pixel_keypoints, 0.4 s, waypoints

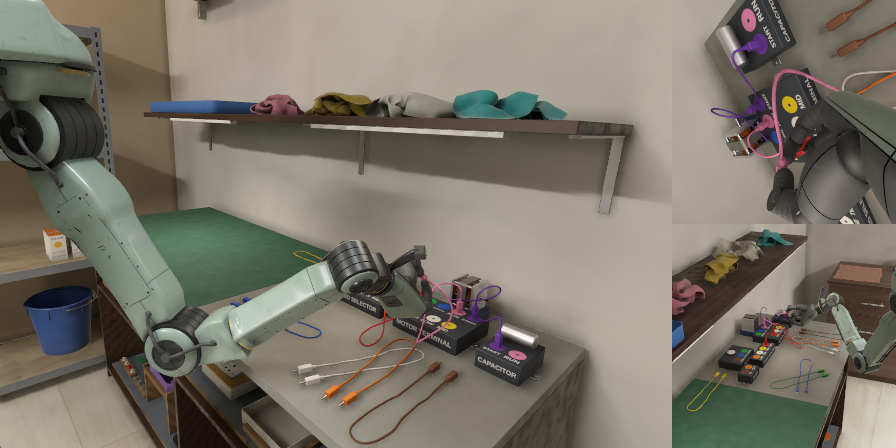R 183 111 868, 44 -31 84, 30 94 18, 0, tips 23 44 127, 27 69 131, 8 54 76, -13 52 68. Base. Camera 468, 3 -97 -25

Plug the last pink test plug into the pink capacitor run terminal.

R611608432612577458619589450t502512494i500487492m500500501r500499500 B500500500
